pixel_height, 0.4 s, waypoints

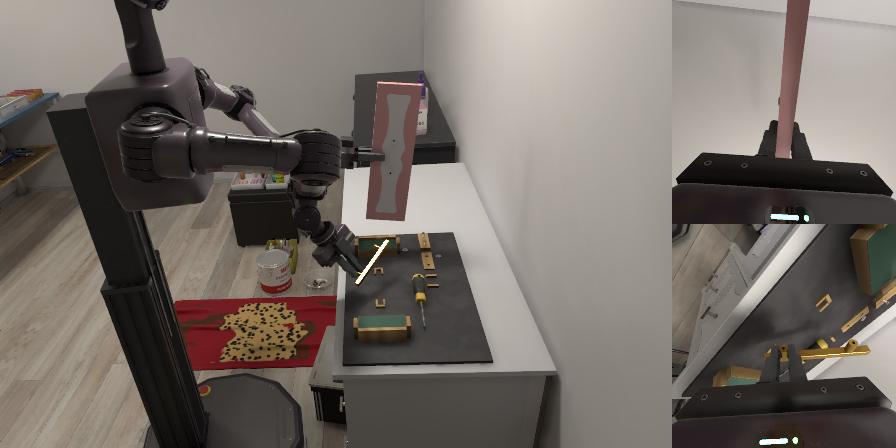R -6 775 1094, 54 84 -3, 59 -35 73, 11. L 84 541 1306, 99 12 -4, 4 0 100, 17. Base. Camera 863, -4 50 87, 100 7 0

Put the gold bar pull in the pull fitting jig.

R355263097534552496489 L379154322500500499483 B500500500
